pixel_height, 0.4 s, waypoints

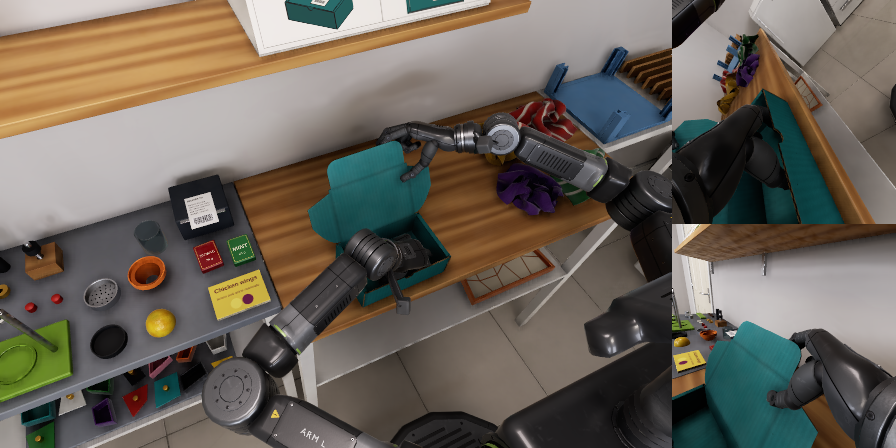R 132 659 645, -65 73 -23, -70 -45 55, 63, tips 15 8 124, 24 86 125, 6 86 125, -10 40 66, -22 39 60. L 157 816 464, -6 98 21, -90 3 -43, 76, tips 13 0 124, 23 -91 125, 6 -91 125, -10 -41 65, -21 -39 59. Base. Camera 833, 1 81 59, 100 -1 0

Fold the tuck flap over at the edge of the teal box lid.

R393162176516490516470t501518499i499489500m500490499r500500495l501501495 L399276003499500501498t502497501i501501500m500500500r500500500l500500500 B500500500
